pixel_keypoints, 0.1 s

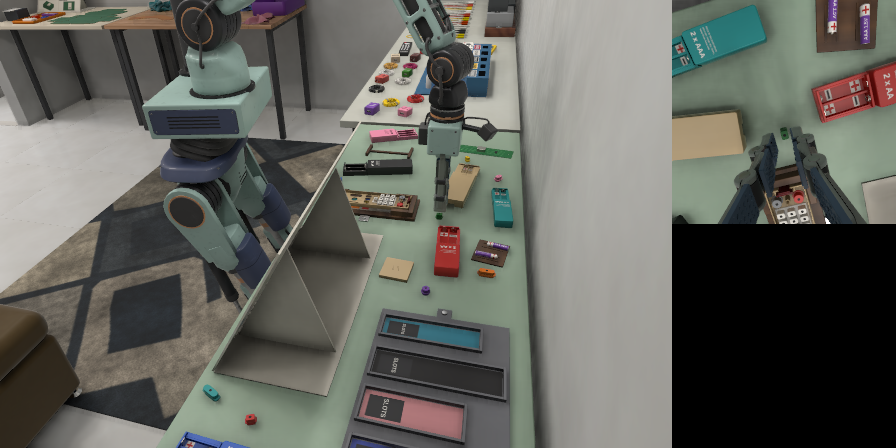R 223 -53 1013, 6 83 56, -28 55 -79, 19. Base. Camera 588, -6 -83 -56

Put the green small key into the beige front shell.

R607393508604462507602476507 B500500500
